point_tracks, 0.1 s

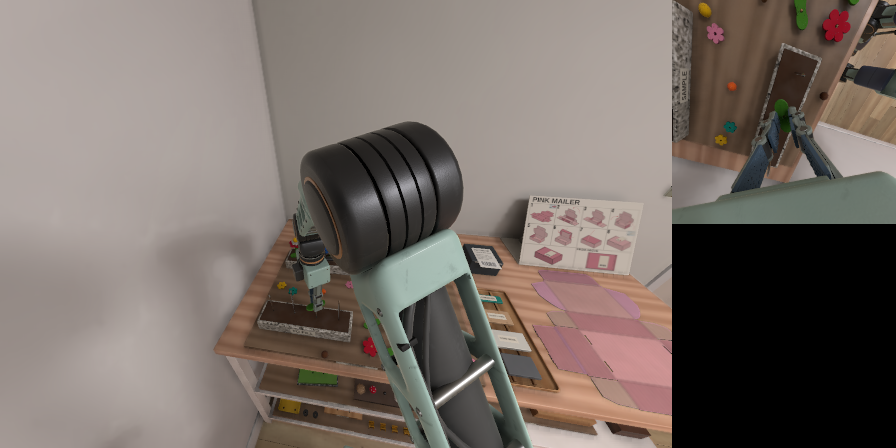R -60 232 671, 0 82 58, 42 52 -74, 17. Base. Camera 720, 0 -82 -58
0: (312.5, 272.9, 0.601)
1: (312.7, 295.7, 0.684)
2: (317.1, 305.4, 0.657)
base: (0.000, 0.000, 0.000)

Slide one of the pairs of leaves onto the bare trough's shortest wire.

0: (312.7, 275.7, 0.608)
1: (313.1, 298.5, 0.689)
2: (317.0, 307.1, 0.665)
